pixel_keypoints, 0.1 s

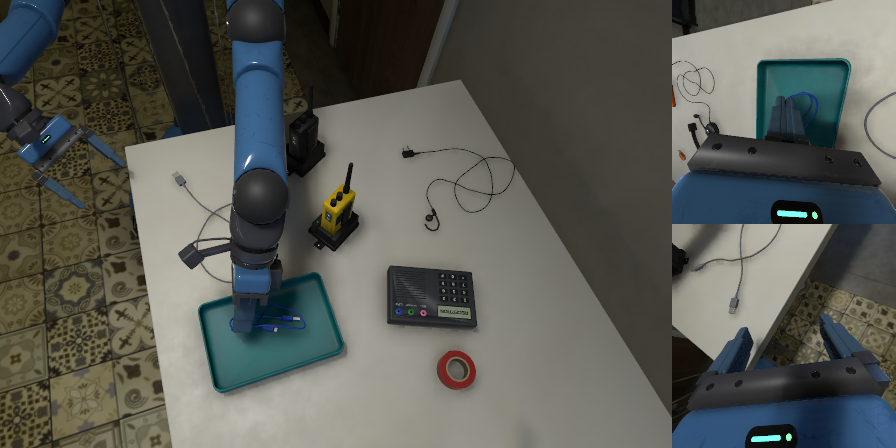R -444 -79 829, 59 62 51, -53 78 -33, 94. L -148 157 705, -21 87 45, -22 -49 84, 2. Camera 775, 8 -47 -88

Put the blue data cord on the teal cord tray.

R204366500 L407567530399650526400661533
